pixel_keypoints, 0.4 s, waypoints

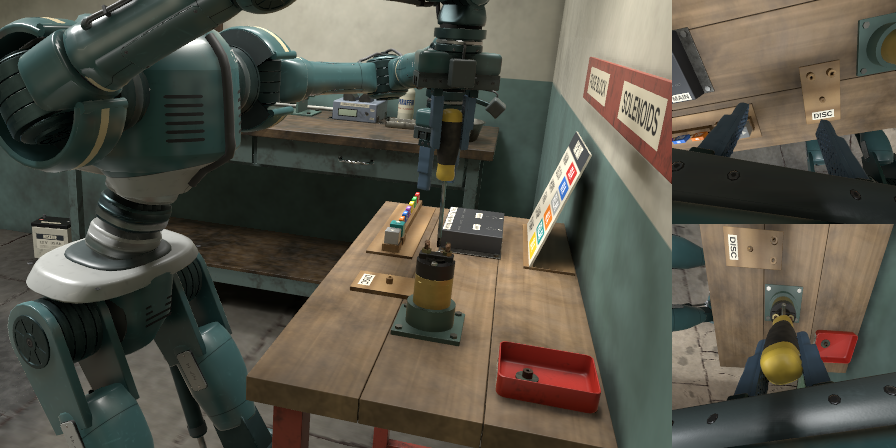R 160 -118 912, -5 95 30, 100 3 5, 29. L 174 -78 1113, -7 95 30, -63 19 -75, 74. Base. Camera 428, 6 -95 -30

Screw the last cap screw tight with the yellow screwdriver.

R622243499610375492617373506 L608327500 B500500500
